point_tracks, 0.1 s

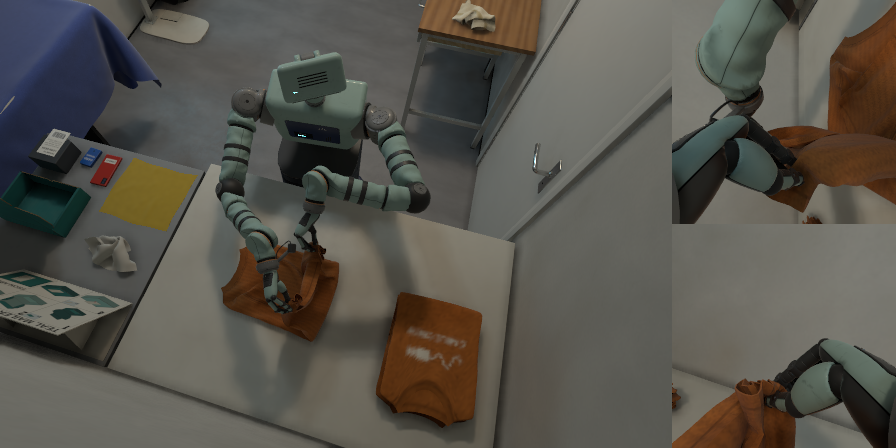R -133 235 1097, 54 75 39, -29 59 -75, 0, tips 12 30 105, 18 43 106, 3 42 106. L -73 69 1174, 32 79 52, 74 -55 39, 2, tips 13 -27 105, 18 -42 105, 1 -42 106. Base. Camera 1315, 1 -42 -91
0: (261.4, 277.1, 1.050)
1: (289.0, 304.1, 1.104)
2: (286.3, 309.4, 1.089)
3: (0.012, 0.030, 0.105)
4: (0.018, 0.043, 0.106)
5: (0.003, 0.042, 0.106)
10: (295.9, 214.0, 1.111)
11: (313.4, 243.9, 1.179)
12: (307.9, 248.1, 1.170)
13: (0.013, -0.027, 0.105)
14: (0.018, -0.042, 0.105)
15: (0.001, -0.042, 0.106)
base: (0.000, 0.000, 0.000)

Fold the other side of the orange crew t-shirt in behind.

0: (258.6, 277.4, 1.062)
1: (286.4, 304.1, 1.115)
2: (283.6, 309.4, 1.100)
3: (0.015, 0.054, 0.094)
4: (0.016, 0.025, 0.097)
5: (0.004, 0.034, 0.101)
10: (292.5, 214.7, 1.122)
11: (310.5, 244.5, 1.188)
12: (305.5, 248.3, 1.180)
13: (0.016, -0.054, 0.094)
14: (0.015, -0.025, 0.097)
15: (0.004, -0.032, 0.101)
